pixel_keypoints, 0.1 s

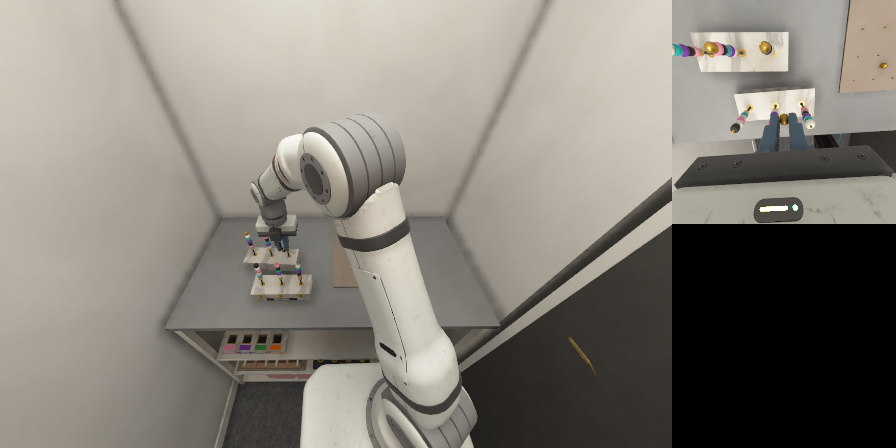R -172 74 728, 0 72 70, 100 -2 2, 12. Base. Camera 1617, 0 -72 -69

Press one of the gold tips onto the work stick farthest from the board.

R420496472427538475433537475 B500500500
